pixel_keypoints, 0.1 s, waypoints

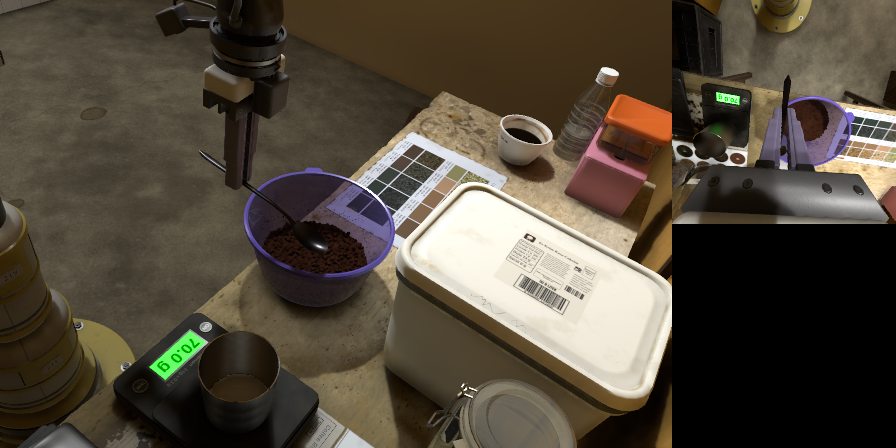R -109 -56 607, -18 71 68, 48 -55 69, 7. Camera 558, 14 -72 -68

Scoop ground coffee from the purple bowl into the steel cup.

R427251529401388535411376527
